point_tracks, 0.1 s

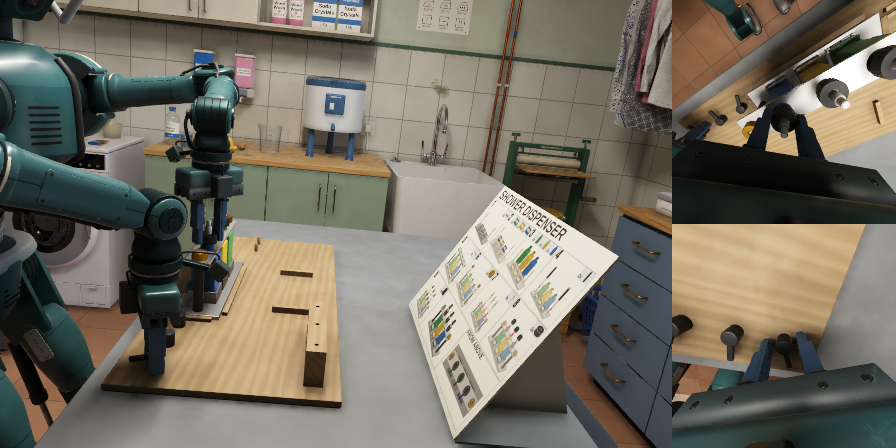R -255 188 746, -10 96 26, 43 28 -86, 35. L -227 20 942, -10 96 25, 67 -12 73, 32. Base. Camera 426, 10 -96 -26
0: (154.6, 276.7, 0.715)
1: (150.8, 347.2, 0.769)
2: (156.1, 366.4, 0.722)
10: (209.7, 167.3, 0.912)
11: (219.3, 232.2, 0.962)
12: (194.3, 236.2, 0.923)
base: (0.000, 0.000, 0.000)

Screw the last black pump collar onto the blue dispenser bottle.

10: (210.0, 167.4, 0.912)
11: (213.0, 233.8, 0.948)
12: (202.0, 234.5, 0.938)
